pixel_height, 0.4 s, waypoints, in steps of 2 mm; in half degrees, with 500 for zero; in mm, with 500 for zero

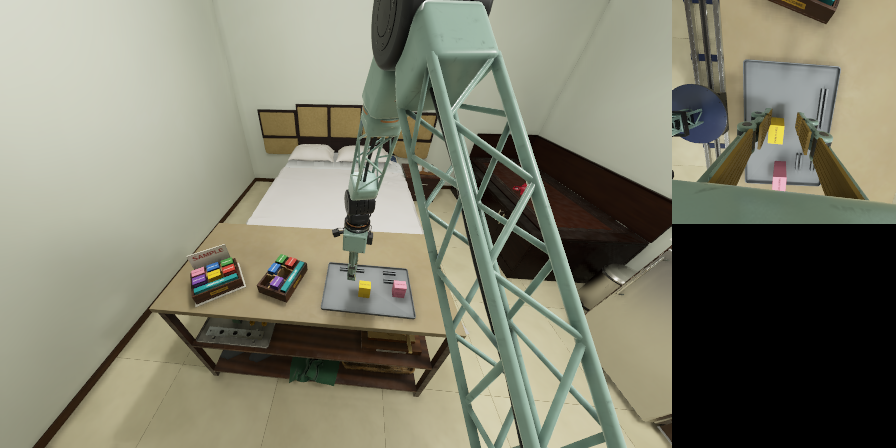R 69 725 619, -2 100 1, 18 -1 98, 49. Camera 1665, 0 61 79, 100 0 0

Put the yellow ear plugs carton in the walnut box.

R365277458499497498500
